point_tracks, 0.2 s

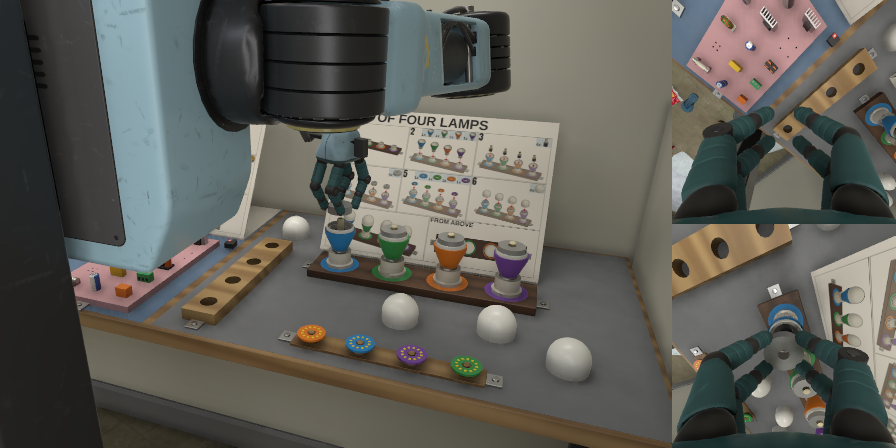R 7 -38 976, -2 93 37, 64 -27 72, 22, tips 19 -19 130, 19 19 130, -19 20 130, -19 -20 130. L -263 -82 905, -1 92 38, 91 -15 39, 19, tips 19 18 131, 19 -18 131, -19 -18 131, -19 18 131. Base. Camera 469, 1 -93 -38
0: (340.3, 135.1, 0.932)
1: (331.3, 204.5, 0.961)
2: (346.3, 198.7, 0.992)
3: (0.019, -0.019, 0.130)
4: (0.019, 0.019, 0.130)
5: (-0.019, 0.020, 0.130)
6: (-0.019, -0.020, 0.130)
10: (168.4, 100.4, 0.859)
11: (188.1, 172.3, 0.913)
12: (163.8, 175.1, 0.897)
13: (0.019, 0.018, 0.131)
14: (0.019, -0.018, 0.131)
15: (-0.019, -0.018, 0.131)
16: (-0.019, 0.018, 0.131)
base: (0.000, 0.000, 0.000)

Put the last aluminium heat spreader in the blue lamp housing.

0: (340.9, 135.7, 0.934)
1: (334.9, 203.8, 0.969)
2: (344.7, 199.8, 0.989)
3: (0.018, -0.010, 0.127)
4: (0.019, 0.004, 0.125)
5: (-0.019, 0.003, 0.124)
6: (-0.019, -0.004, 0.125)
10: (168.3, 100.4, 0.859)
11: (187.9, 172.3, 0.912)
12: (163.7, 175.0, 0.897)
15: (-0.019, -0.018, 0.130)
